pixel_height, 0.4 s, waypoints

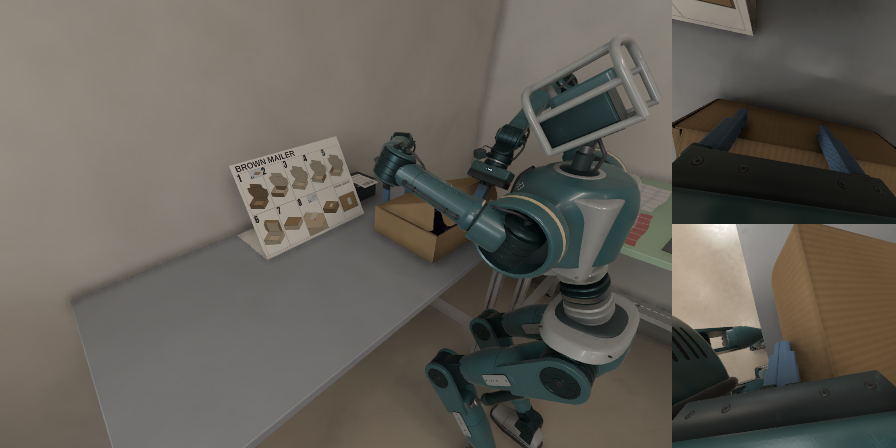R 396 470 873, -40 87 -27, -62 -4 78, 0. L 206 548 1070, 0 100 0, 78 0 62, 96. Base. Camera 624, -1 52 86, 100 2 0

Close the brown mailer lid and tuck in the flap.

R470206147511501499501 L397199076500500500500 B500500500
